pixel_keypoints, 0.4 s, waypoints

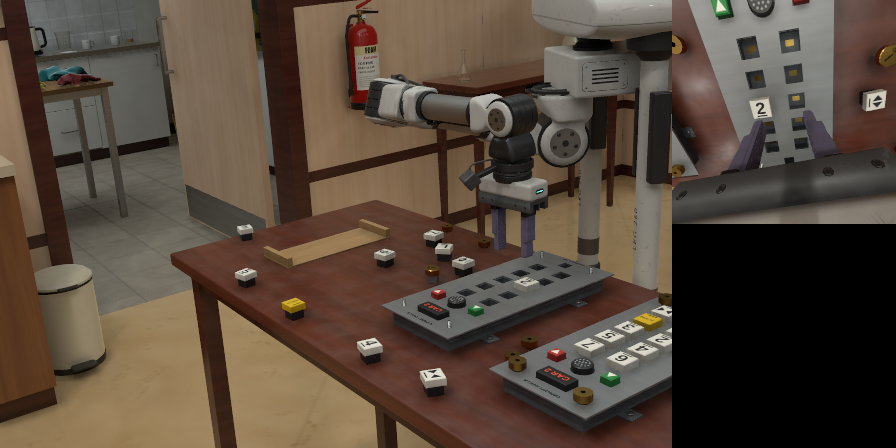R 302 37 1408, 8 95 30, -61 -20 77, 48. Base. Camera 585, -8 -95 -30

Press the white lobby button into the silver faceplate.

R623402599643497605608492589 B500500500
